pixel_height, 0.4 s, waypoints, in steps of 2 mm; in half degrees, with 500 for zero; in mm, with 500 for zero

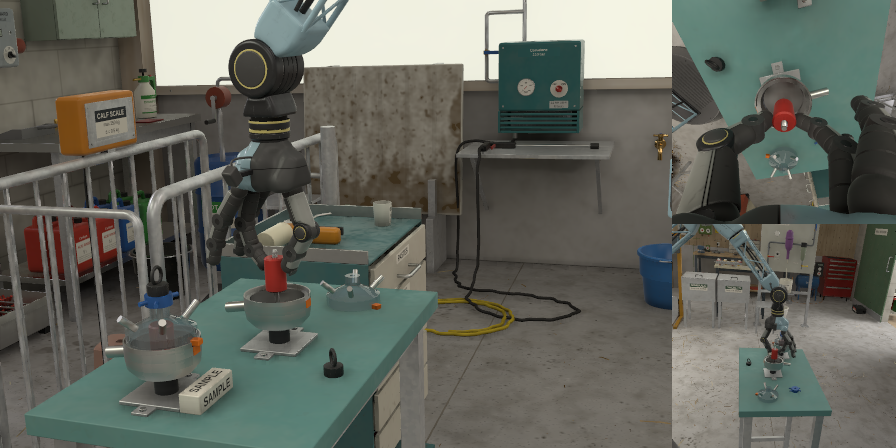R -103 326 1229, -1 100 1, -82 -2 57, 25, tips 0 -26 175, 30 96 176, 0 23 178, -30 96 176. Camera 1302, -1 22 98, 100 4 0

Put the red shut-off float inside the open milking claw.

R276279470500500500486t500500500i500500500m500499500r500500500
